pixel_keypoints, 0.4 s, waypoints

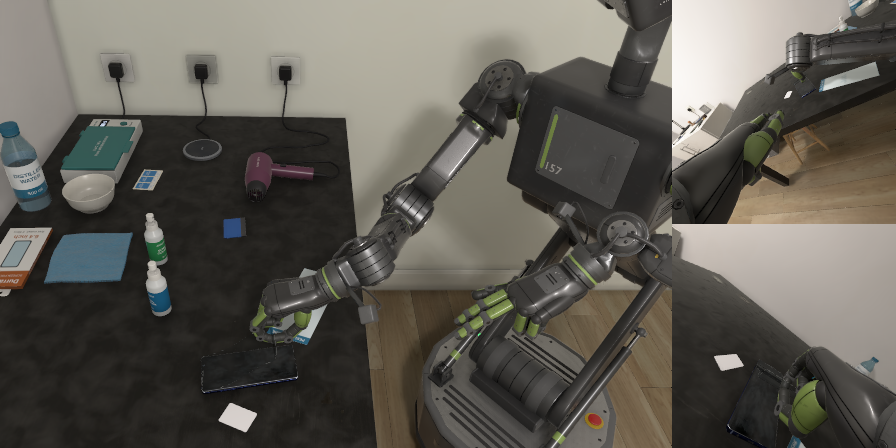R -115 198 963, -41 78 46, -89 -23 -40, 0, tips 18 40 107, 19 50 107, 6 45 62, -10 43 56, -22 42 51. L 279 169 913, -18 78 60, 93 -6 35, 30, tips 55 -104 74, 27 -143 97, 5 -154 102, -10 -38 59, -24 -37 55. Camera 811, 3 -79 -61

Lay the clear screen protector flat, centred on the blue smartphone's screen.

R445610506442687516430687519t503517488i503488492m500500500r500499500l500500500 L701574500685652501658658499t500500501i500500500m500500500r500500500l500501501
